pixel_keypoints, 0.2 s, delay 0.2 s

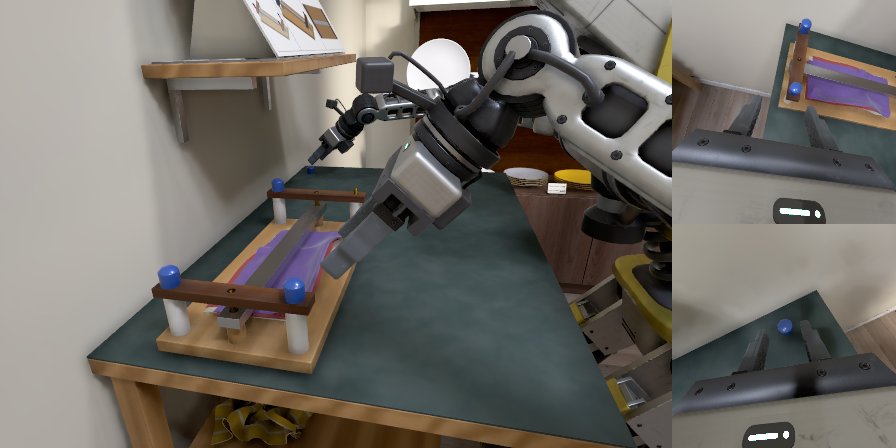R -53 -193 1199, -63 51 59, 47 -36 81, 45. L 9 20 390, -63 64 44, 23 -39 89, 60. Base. Camera 342, -3 -92 -39

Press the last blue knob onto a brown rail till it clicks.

R503368511472410513482404507 L602396500
